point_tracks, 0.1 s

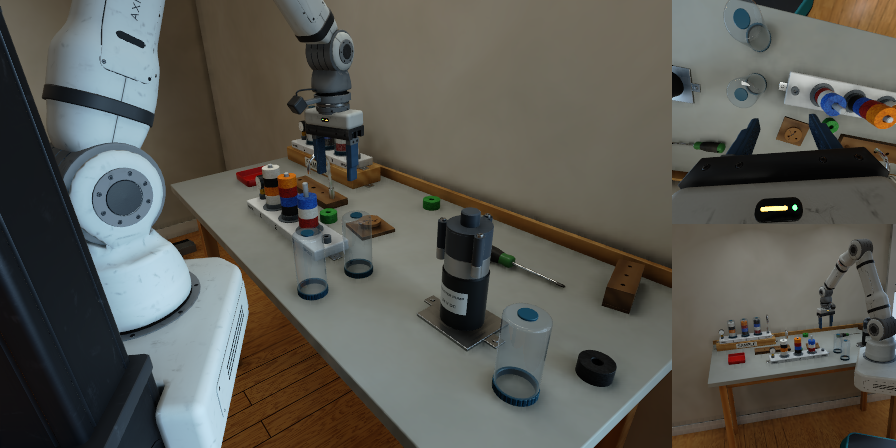R 1 -108 844, 5 90 43, -76 -25 60, 70. Base. Camera 465, -6 -90 -44
0: (332.1, 109.3, 0.792)
1: (352.8, 173.6, 0.817)
2: (319.0, 166.0, 0.871)
base: (0.000, 0.000, 0.000)

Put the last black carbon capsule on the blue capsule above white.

0: (352.4, 106.8, 0.750)
1: (373.6, 174.5, 0.775)
2: (336.5, 166.6, 0.829)
base: (0.000, 0.000, 0.001)
